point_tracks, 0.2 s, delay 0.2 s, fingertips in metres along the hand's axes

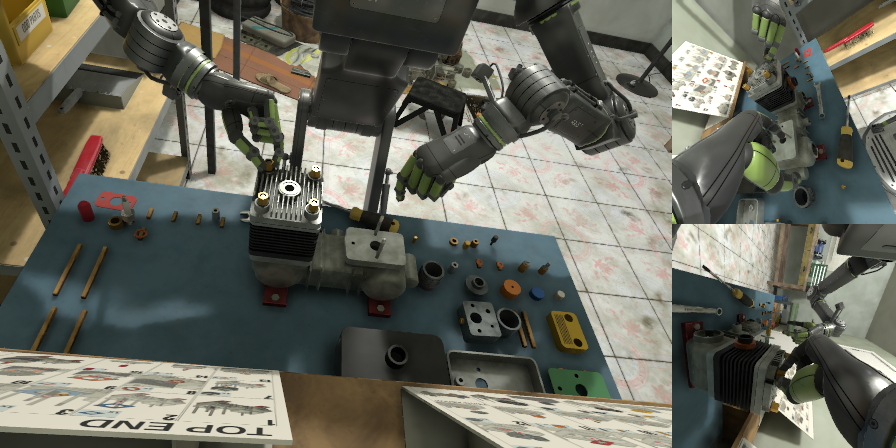R -105 -93 653, 31 95 -2, 88 -28 39, 0, tips 14 40 123, 16 61 124, 7 45 63, -10 43 56, -22 42 51. L 143 -53 728, -18 64 75, 94 -12 32, 39, tips 15 -10 124, 15 -84 125, 7 -43 74, -10 -40 66, -21 -39 60. Base. Camera 662, 18 -65 -74
0: (240.4, 85.6, 0.656)
1: (258.4, 162.6, 0.649)
2: (271.0, 159.7, 0.657)
3 thumb: (0.014, 0.040, 0.123)
4 index: (0.016, 0.061, 0.124)
5 middle: (0.007, 0.045, 0.063)
6 ring: (-0.010, 0.043, 0.056)
7 little: (-0.022, 0.042, 0.051)
10: (447.0, 134.4, 0.638)
11: (435.9, 189.8, 0.737)
12: (404.8, 193.2, 0.718)
13 thumb: (0.015, -0.010, 0.124)
14 index: (0.015, -0.084, 0.125)
15 middle: (0.007, -0.043, 0.074)
16 ring: (-0.010, -0.040, 0.066)
17 little: (-0.021, -0.039, 0.060)
base: (0.000, 0.000, 0.000)

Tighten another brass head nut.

0: (241.9, 83.4, 0.659)
1: (259.5, 160.3, 0.652)
2: (272.9, 157.2, 0.660)
3 thumb: (0.014, 0.037, 0.123)
4 index: (0.015, 0.064, 0.124)
6 ring: (-0.011, 0.042, 0.056)
7 little: (-0.021, 0.041, 0.052)
10: (447.2, 133.9, 0.639)
11: (436.0, 189.4, 0.738)
12: (404.9, 192.7, 0.718)
13 thumb: (0.015, -0.009, 0.125)
16 ring: (-0.010, -0.040, 0.065)
